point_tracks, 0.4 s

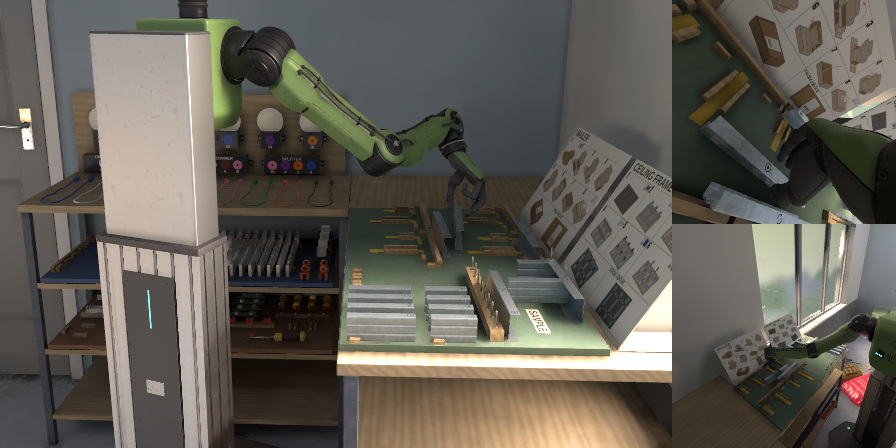R 317 -42 1889, -33 94 -11, 94 31 -16, 30, tips 15 24 125, 24 70 125, 6 69 125, -10 41 66. Base. Camera 579, 0 -96 -28
0: (473.6, 163.2, 1.903)
1: (449.5, 203.7, 1.893)
2: (468.5, 209.8, 1.885)
3: (0.015, 0.024, 0.125)
4: (0.024, 0.070, 0.125)
5: (0.006, 0.069, 0.125)
6: (-0.010, 0.041, 0.066)
base: (0.000, 0.000, 0.000)

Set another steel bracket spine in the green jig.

0: (473.6, 165.0, 1.904)
1: (449.5, 205.4, 1.894)
2: (468.7, 211.6, 1.886)
3: (0.015, 0.024, 0.124)
